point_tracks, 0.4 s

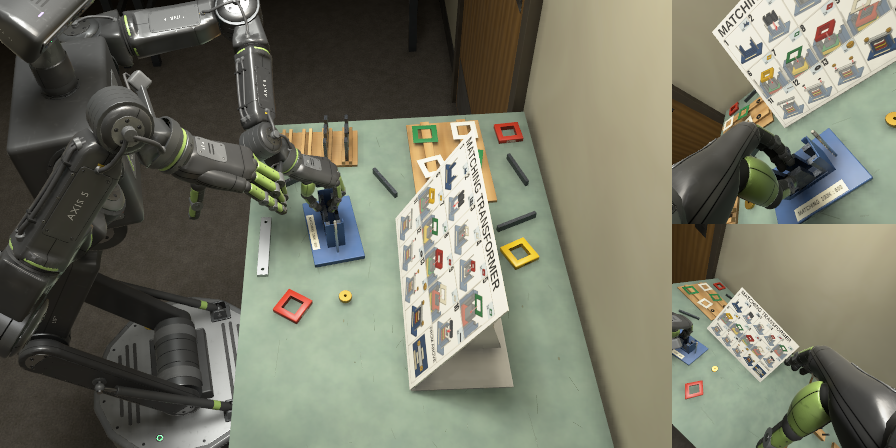R -139 -29 994, 6 64 77, 97 -21 10, 96, tips 15 -12 123, 21 106 124, 4 106 125, -13 107 122, -28 104 102. L -24 -39 1520, 8 63 77, -99 16 -2, 11, tips 15 -32 124, 24 -58 125, 7 -58 125, -10 -43 56, -22 -41 51. Base. Camera 1234, -6 -64 -77
0: (219.0, 139.6, 0.902)
1: (193.8, 211.1, 0.988)
2: (276.0, 193.7, 1.000)
3: (0.015, -0.012, 0.123)
4: (0.021, 0.106, 0.124)
5: (0.004, 0.106, 0.125)
6: (-0.013, 0.107, 0.122)
7: (-0.028, 0.104, 0.102)
10: (318.2, 165.3, 1.427)
11: (316.7, 205.7, 1.519)
12: (331.2, 203.3, 1.520)
13: (0.015, -0.032, 0.124)
14: (0.024, -0.058, 0.125)
15: (0.007, -0.058, 0.125)
16: (-0.010, -0.043, 0.056)
17: (-0.022, -0.041, 0.051)
base: (0.000, 0.000, 0.000)

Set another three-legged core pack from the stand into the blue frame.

0: (219.2, 139.9, 0.902)
1: (193.9, 211.3, 0.988)
2: (276.1, 193.9, 1.000)
10: (316.7, 135.9, 1.414)
11: (313.0, 178.6, 1.506)
12: (332.1, 175.7, 1.507)
13: (0.015, -0.029, 0.124)
14: (0.024, -0.064, 0.125)
15: (0.007, -0.065, 0.125)
16: (-0.010, -0.041, 0.061)
17: (-0.022, -0.039, 0.056)
